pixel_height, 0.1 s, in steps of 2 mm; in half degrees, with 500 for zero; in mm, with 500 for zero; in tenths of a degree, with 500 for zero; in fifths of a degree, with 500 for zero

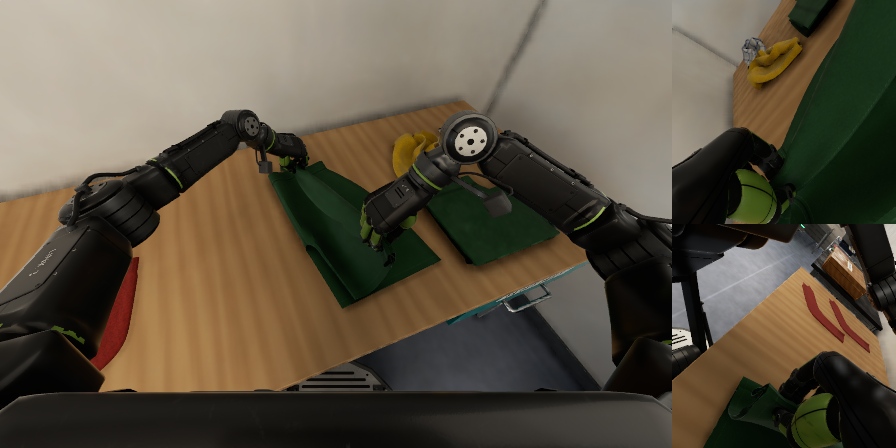R 93 415 253, 1 100 1, -92 1 -39, 0, tips 16 44 122, 20 59 125, 4 59 125, -13 54 122, -28 56 110. L -122 518 566, -9 97 22, -91 1 -40, 0, tips 16 -44 122, 20 -60 125, 4 -58 125, -13 -54 122, -28 -56 109. Base. Head 0 54. Camera 1388, 0 81 58, 100 0 0

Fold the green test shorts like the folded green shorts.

R374242493500500500500t502522489i500484494m501492496r500499500l500501500 L291168437500500500501t502478489i500516494m500508496r500500500l500500500 B500500500
